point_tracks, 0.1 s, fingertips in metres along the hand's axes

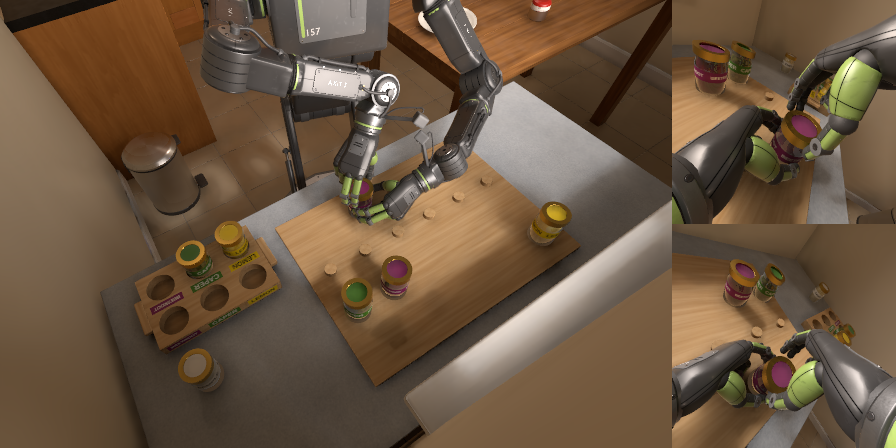R 56 -81 894, 4 56 83, -49 73 -47, 69, tips 15 5 124, 23 89 126, 6 88 125, -10 39 65, -22 40 59. L 63 -53 941, -81 7 58, 30 -79 53, 51, tips 15 -15 124, 25 -81 125, 6 -81 125, -10 -43 56, -22 -42 51. Base. Camera 1650, -4 -55 -83
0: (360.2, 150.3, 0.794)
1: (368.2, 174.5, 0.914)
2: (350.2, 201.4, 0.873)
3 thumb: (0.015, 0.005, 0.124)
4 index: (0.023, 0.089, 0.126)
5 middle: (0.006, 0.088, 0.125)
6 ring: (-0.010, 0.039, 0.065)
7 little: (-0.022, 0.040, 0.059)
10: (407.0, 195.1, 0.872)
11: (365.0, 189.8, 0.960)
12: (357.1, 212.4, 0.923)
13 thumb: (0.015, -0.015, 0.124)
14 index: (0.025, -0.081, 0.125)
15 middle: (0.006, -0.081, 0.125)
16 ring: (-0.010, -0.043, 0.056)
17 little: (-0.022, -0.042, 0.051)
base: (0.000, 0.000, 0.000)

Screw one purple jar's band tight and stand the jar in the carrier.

0: (359.6, 149.9, 0.795)
1: (360.1, 172.7, 0.919)
2: (358.4, 203.0, 0.869)
5 middle: (0.006, 0.089, 0.125)
6 ring: (-0.010, 0.040, 0.066)
7 little: (-0.021, 0.040, 0.059)
10: (407.0, 195.7, 0.876)
11: (364.5, 192.8, 0.960)
12: (358.3, 210.6, 0.931)
13 thumb: (0.015, -0.047, 0.116)
14 index: (0.023, -0.064, 0.122)
15 middle: (0.006, -0.064, 0.122)
16 ring: (-0.010, -0.042, 0.056)
17 little: (-0.021, -0.041, 0.052)
